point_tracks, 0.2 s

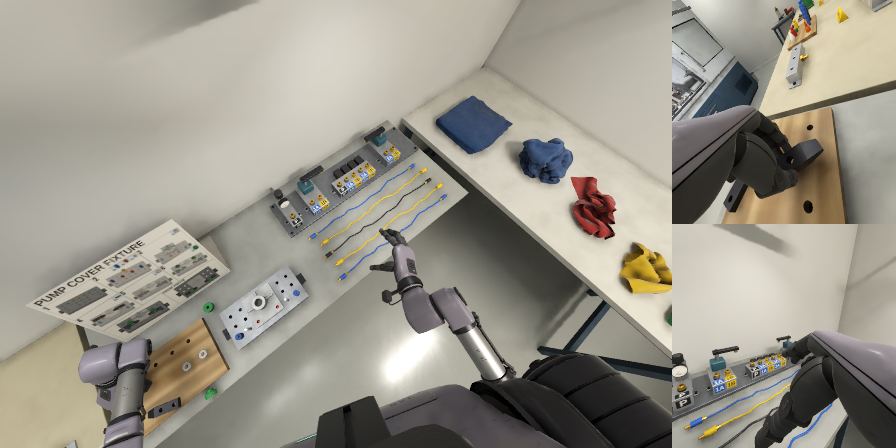R 133 80 693, -48 -15 87, 32 -95 2, 96, tips 15 -12 123, 26 105 124, 5 106 125, -16 106 122, -40 102 103. L -648 508 719, 0 37 93, 37 -87 34, 22, tips 15 -27 124, 22 -65 125, 5 -65 125, -12 -41 57, -27 -39 53. Base. Camera 1765, 0 -36 -93
0: (407.4, 260.2, 0.589)
1: (372.0, 266.7, 0.692)
2: (384.0, 231.1, 0.694)
3: (0.015, -0.012, 0.123)
4: (0.026, 0.105, 0.124)
5: (0.005, 0.106, 0.125)
6: (-0.016, 0.106, 0.122)
7: (-0.040, 0.102, 0.103)
10: (95.9, 394.3, 0.607)
11: (137.4, 374.1, 0.726)
12: (128.6, 388.8, 0.712)
13: (0.015, -0.027, 0.124)
14: (0.022, -0.065, 0.125)
15: (0.005, -0.065, 0.125)
16: (-0.012, -0.041, 0.057)
17: (-0.027, -0.039, 0.053)
base: (0.000, 0.000, 0.000)

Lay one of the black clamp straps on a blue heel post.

0: (407.3, 260.2, 0.589)
1: (372.0, 266.7, 0.692)
2: (383.9, 231.1, 0.694)
10: (105.0, 390.0, 0.607)
11: (144.3, 373.2, 0.723)
12: (137.6, 382.0, 0.714)
13: (0.017, -0.051, 0.116)
14: (0.021, -0.052, 0.121)
15: (0.005, -0.053, 0.120)
16: (-0.012, -0.042, 0.056)
17: (-0.027, -0.039, 0.051)
